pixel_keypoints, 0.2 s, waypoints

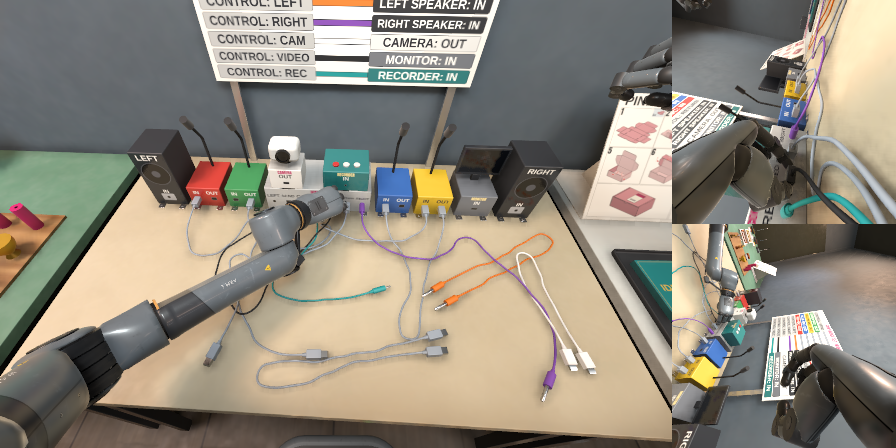R 407 -175 415, 4 -11 99, -91 -40 0, 8, tips 17 29 107, 25 64 108, 6 44 75, -13 41 66. L -8 -47 773, 10 -12 99, -89 43 14, 4, tips 9 -31 123, 24 -57 124, 6 -45 63, -14 -43 56. Base. Head 0 50. Camera 600, 0 -64 -77

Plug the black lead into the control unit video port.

R884252511804315508783301508t500500500i500500501m500500500r500500499 L490474512493470509499466511t509473491i498522489m500500500r500501501
